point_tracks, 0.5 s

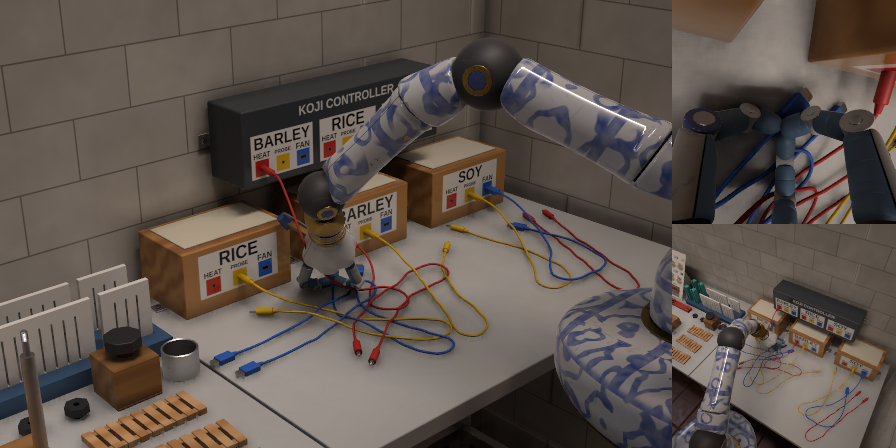R -4 99 1699, 7 56 82, 90 -38 19, 2, tips 0 -11 132, 5 2 129, -7 6 131. Base. Camera 1548, -1 -92 -38
0: (327.6, 242.2, 1.601)
1: (327.2, 283.0, 1.697)
2: (338.6, 278.1, 1.701)
3: (0.000, -0.011, 0.132)
4: (0.005, 0.002, 0.129)
5: (-0.007, 0.006, 0.131)
base: (0.000, 0.000, 0.000)

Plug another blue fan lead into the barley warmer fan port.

0: (336.0, 232.2, 1.576)
1: (335.1, 272.5, 1.675)
2: (345.7, 267.8, 1.678)
3: (0.000, -0.004, 0.127)
4: (-0.001, -0.001, 0.125)
5: (0.001, -0.001, 0.125)
